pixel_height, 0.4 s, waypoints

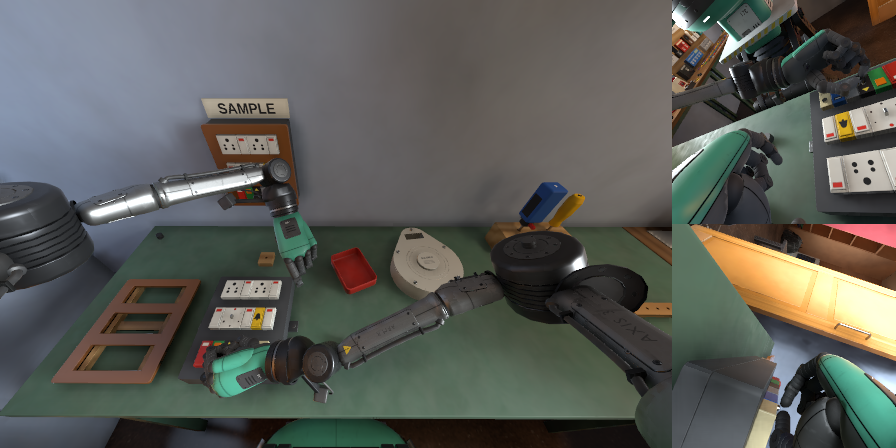R -221 474 144, -70 36 62, -68 -6 -73, 0, tips 18 35 106, 19 55 108, 6 44 68, -10 41 61, -21 40 55. L -99 441 303, 0 100 -1, -42 0 91, 43, tips 15 -7 119, 15 -87 120, 6 -44 75, -10 -40 66, -22 -39 59. Base. Head 0 38. Camera 538, 0 69 72, 100 0 0

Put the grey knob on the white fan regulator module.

R221347064500500500519t499487502i498515500m500500503r500500503l501499503 L293269097500500500501t500500500i500500500m500500500r500500500l500500500 B500500500
